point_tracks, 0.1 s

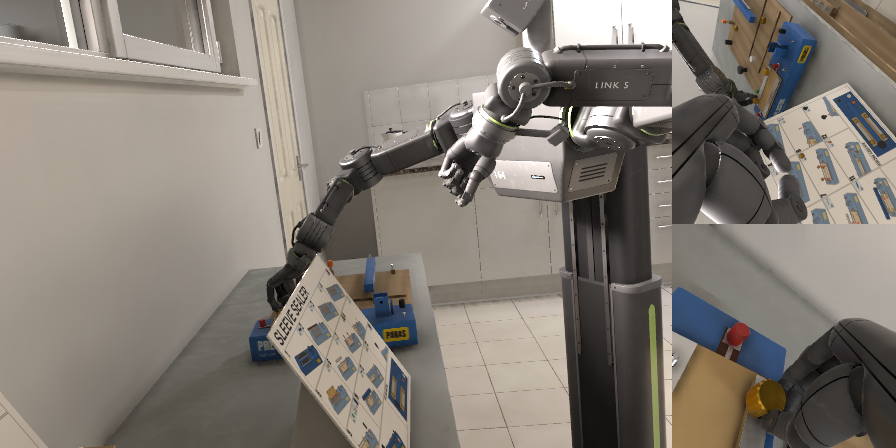R -121 201 1481, 12 98 19, -95 6 31, 8, tips 11 28 103, 13 53 104, 4 44 101, -8 36 47, -18 35 43. L 182 -26 932, -42 91 -6, 6 -4 -100, 0, tips 15 -31 91, 16 -48 92, 6 -37 62, -8 -34 56, -18 -33 50. Base. Camera 535, -13 -98 -18
0: (276.1, 259.6, 1.459)
1: (288.8, 308.9, 1.477)
2: (277.7, 309.1, 1.486)
3: (0.011, 0.028, 0.103)
4: (0.013, 0.053, 0.104)
5: (0.004, 0.044, 0.101)
6: (-0.008, 0.036, 0.047)
7: (-0.018, 0.035, 0.043)
10: (491.5, 132.1, 0.939)
11: (460.2, 204.8, 0.922)
12: (456.8, 205.6, 0.942)
13: (0.015, -0.031, 0.091)
14: (0.016, -0.048, 0.092)
15: (0.006, -0.037, 0.062)
16: (-0.008, -0.034, 0.056)
17: (-0.018, -0.033, 0.050)
base: (0.000, 0.000, 0.000)

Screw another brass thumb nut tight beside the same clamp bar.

0: (274.3, 259.3, 1.455)
1: (285.5, 308.9, 1.473)
2: (277.4, 309.1, 1.479)
3: (0.014, 0.037, 0.100)
4: (0.015, 0.046, 0.102)
5: (0.004, 0.044, 0.100)
7: (-0.018, 0.034, 0.044)
10: (491.5, 132.4, 0.938)
11: (460.1, 205.2, 0.921)
12: (456.7, 206.0, 0.941)
15: (0.006, -0.037, 0.063)
16: (-0.009, -0.034, 0.056)
